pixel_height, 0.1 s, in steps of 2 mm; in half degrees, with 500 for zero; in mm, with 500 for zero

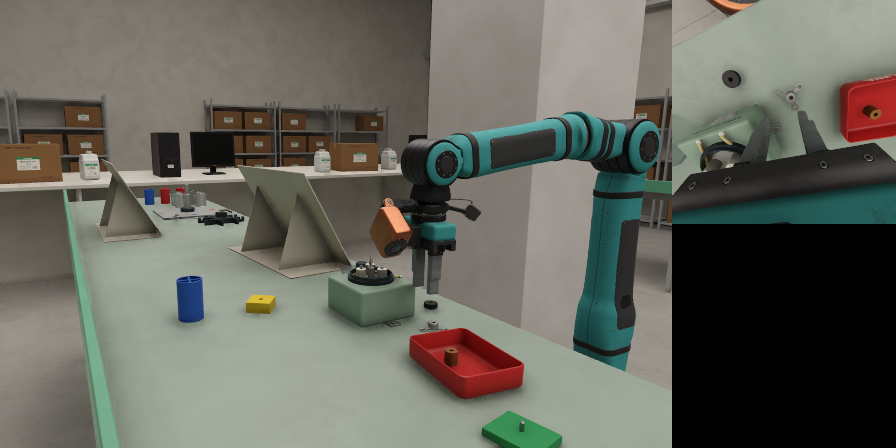R 167 265 864, -1 100 1, 38 1 -93, 38. Camera 1248, 0 17 98, 100 0 0

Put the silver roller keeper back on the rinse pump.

R432306471499485500501
